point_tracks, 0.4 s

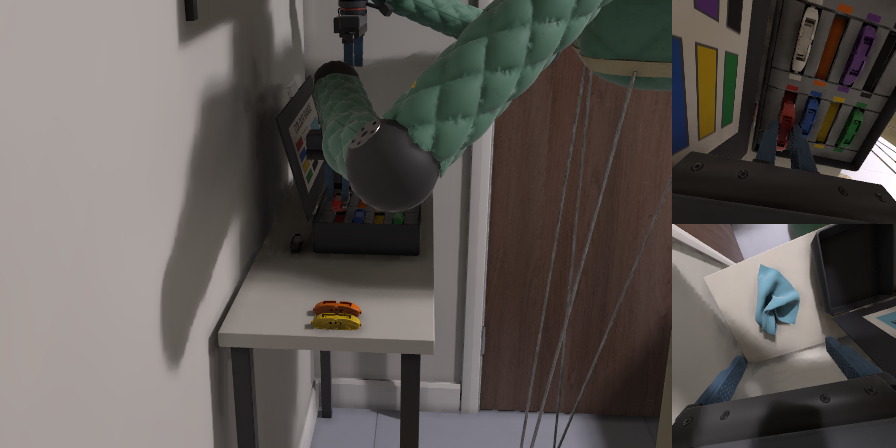R 43 -378 1947, 2 94 35, -21 35 -91, 110. L 4 -57 1554, 2 93 36, 99 2 -11, 17. Base. Camera 593, -2 -93 -35
0: (352.4, 13.0, 1.905)
1: (357.9, 60.1, 2.007)
2: (347.7, 69.5, 1.888)
10: (336.0, 131.4, 1.512)
11: (346.7, 193.0, 1.553)
12: (327.4, 192.7, 1.556)
base: (0.000, 0.000, 0.000)

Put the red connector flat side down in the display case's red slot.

10: (336.9, 137.5, 1.521)
11: (343.0, 198.5, 1.563)
12: (332.6, 198.3, 1.565)
